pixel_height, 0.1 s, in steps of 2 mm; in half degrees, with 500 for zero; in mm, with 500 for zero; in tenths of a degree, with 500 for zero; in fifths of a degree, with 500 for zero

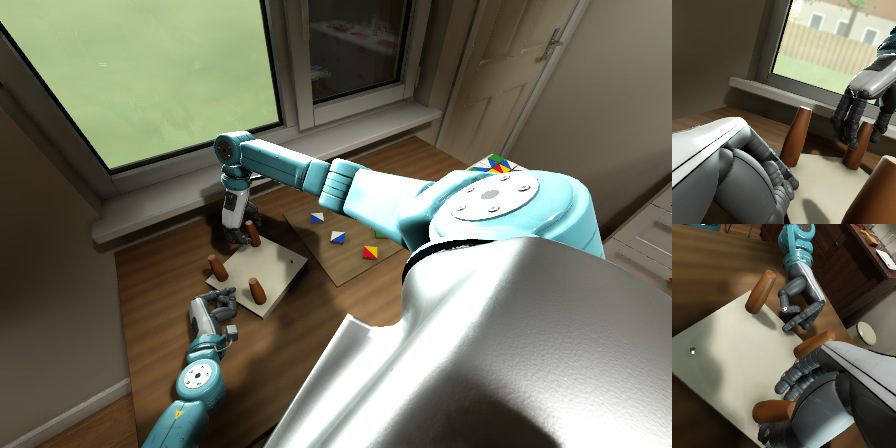R -221 520 468, 15 96 26, -47 30 -83, 35, tips 15 22 124, 21 72 125, 4 72 125. L -250 572 320, 32 46 83, 89 16 -43, 0, tips 21 -44 80, 17 -48 125, 6 -43 74. Base. Head -57 47. Camera 1383, 0 73 69, 100 0 0

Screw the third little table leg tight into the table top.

R251229431500440500494t500505500i500497501m500496500 L231293400498500500500t501499500i497490502m500500500 B500500500
